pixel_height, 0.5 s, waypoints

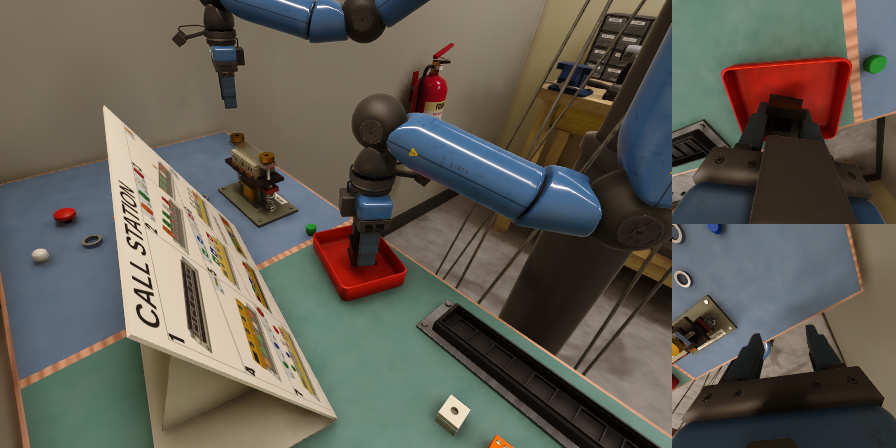R -252 282 880, 0 100 0, -36 0 93, 60. L 66 394 462, 0 100 0, -13 0 99, 45. Base. Camera 440, 3 60 80, 100 -5 0

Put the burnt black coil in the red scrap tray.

R228098157 L361256024500500500517 B500500500
